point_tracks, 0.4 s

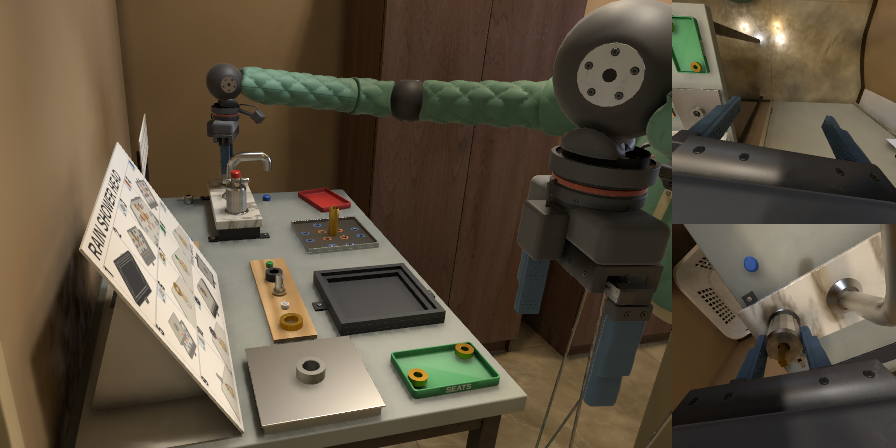R -275 -146 1356, -4 92 38, 3 38 -92, 44. L 180 92 430, -4 92 38, 9 38 -92, 110. Base. Camera 493, 5 -92 -38
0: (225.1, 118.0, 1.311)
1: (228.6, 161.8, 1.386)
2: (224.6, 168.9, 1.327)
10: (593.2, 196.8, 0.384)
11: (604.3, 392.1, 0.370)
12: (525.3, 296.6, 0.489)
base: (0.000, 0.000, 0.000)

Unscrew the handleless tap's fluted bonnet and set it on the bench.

0: (225.3, 117.0, 1.310)
1: (219.4, 162.2, 1.370)
2: (233.8, 166.6, 1.341)
10: (593.7, 197.1, 0.384)
11: (604.6, 392.6, 0.370)
12: (525.5, 296.9, 0.489)
